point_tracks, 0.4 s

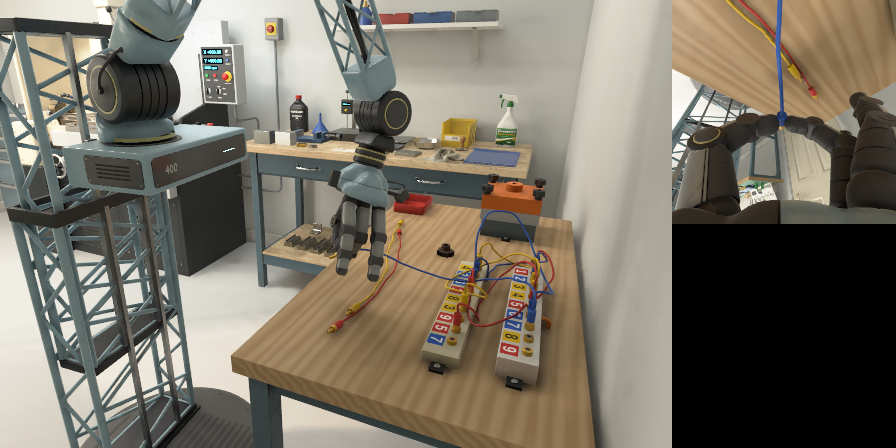R 13 57 876, -27 96 12, 29 20 -94, 5, tips 0 -18 157, 30 94 177, 0 11 161, -30 94 176. Base. Camera 1350, 0 -94 -35
0: (358.5, 192.8, 0.862)
1: (339.6, 250.8, 0.888)
2: (343.6, 254.2, 0.864)
3: (0.000, -0.018, 0.157)
4: (0.030, 0.094, 0.177)
5: (0.000, 0.011, 0.161)
6: (-0.030, 0.094, 0.176)
base: (0.000, 0.000, 0.000)

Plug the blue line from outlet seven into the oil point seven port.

0: (358.9, 173.7, 0.808)
1: (356.2, 236.8, 0.846)
2: (359.8, 239.7, 0.828)
3: (0.000, -0.003, 0.148)
4: (0.030, 0.094, 0.176)
5: (0.000, -0.014, 0.144)
6: (-0.030, 0.095, 0.176)
